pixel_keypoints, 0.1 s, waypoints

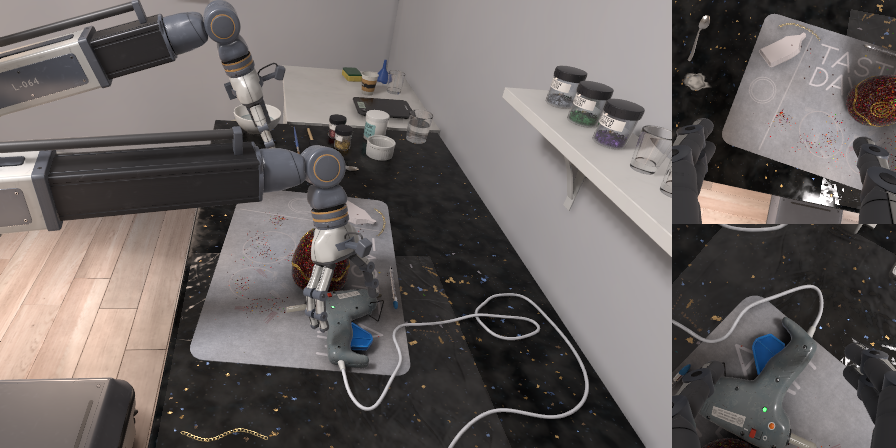R 19 140 852, 17 95 27, -72 31 -62, 113, tips 0 -66 145, 12 64 146, -12 65 146. L -150 -193 1065, 25 73 64, 26 58 -77, 126, tips 0 75 146, 12 -74 147, -12 -74 147. Camera 690, 11 -82 -56

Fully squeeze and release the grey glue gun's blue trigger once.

R500524504538602496480643510t500501500i500500500m500500500 L410289500434388502426344498t500500500i500500499m500500500
